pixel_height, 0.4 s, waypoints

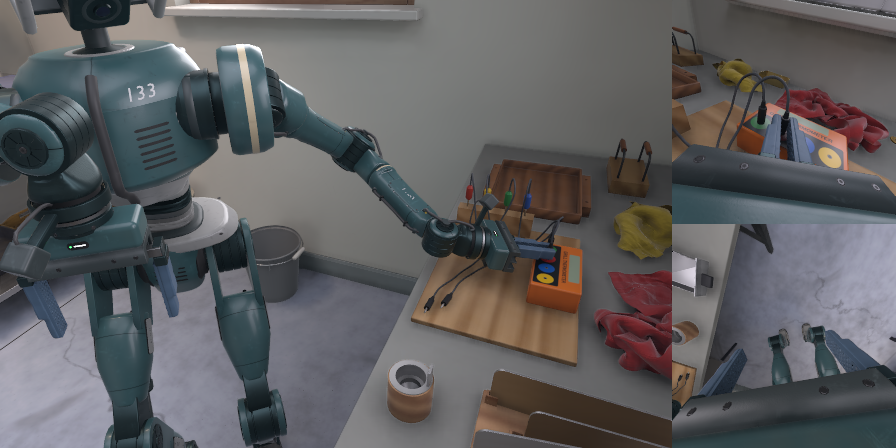R -259 338 383, 0 100 0, -97 0 -23, 110. L 387 521 734, 99 16 -4, -4 1 -100, 10. Base. Camera 598, -2 52 86, 100 4 0

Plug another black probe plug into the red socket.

R117313260500500501500 L545249080500501501490 B500500500
